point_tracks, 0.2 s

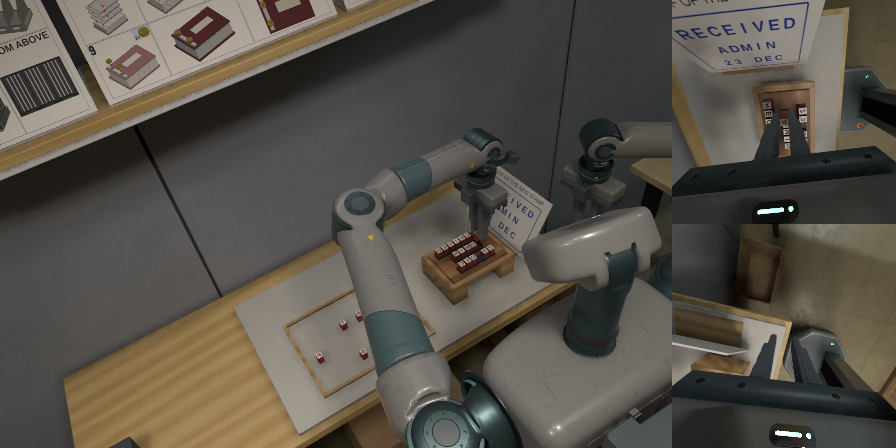R 587 13 1309, 17 71 68, 54 51 -67, 28. L 355 19 1367, 17 71 69, 52 53 -67, 15. Base. Camera 1968, -17 -71 -69
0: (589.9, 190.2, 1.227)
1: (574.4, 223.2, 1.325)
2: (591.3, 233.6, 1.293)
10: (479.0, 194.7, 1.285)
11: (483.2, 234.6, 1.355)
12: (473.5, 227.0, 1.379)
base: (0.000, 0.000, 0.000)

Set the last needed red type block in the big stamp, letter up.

0: (589.8, 190.2, 1.228)
1: (574.3, 223.1, 1.325)
2: (591.2, 233.5, 1.293)
10: (480.1, 199.8, 1.292)
11: (483.1, 238.5, 1.365)
12: (475.6, 232.0, 1.384)
